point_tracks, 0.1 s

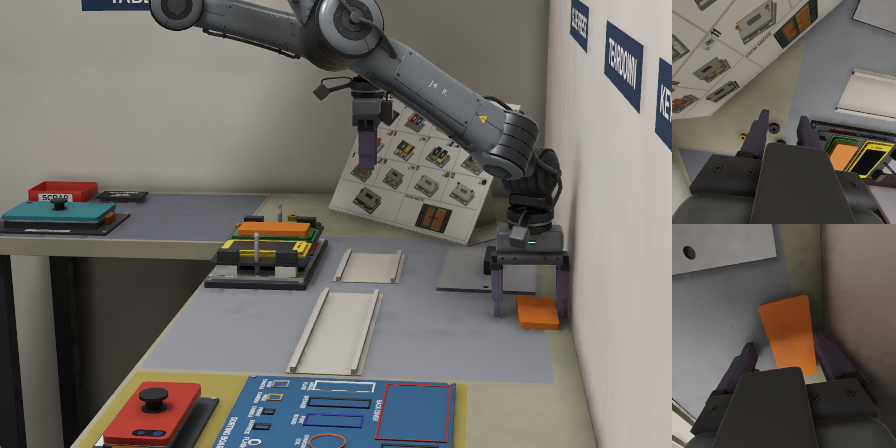R 288 124 1671, 4 97 25, 99 0 -15, 82. L 60 -118 2107, 1 97 25, -13 25 -96, 42. Base. Camera 556, -1 -97 -25
0: (528.8, 228.6, 1.641)
1: (493.7, 306.0, 1.678)
2: (563.3, 306.9, 1.663)
10: (367.0, 96.4, 2.078)
11: (365.4, 163.2, 2.078)
12: (368.6, 156.9, 2.137)
base: (0.000, 0.000, 0.000)

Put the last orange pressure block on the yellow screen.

0: (529.1, 228.7, 1.641)
1: (506.2, 306.2, 1.676)
2: (550.6, 306.9, 1.666)
10: (367.0, 96.2, 2.077)
11: (365.5, 162.9, 2.077)
12: (368.7, 156.7, 2.136)
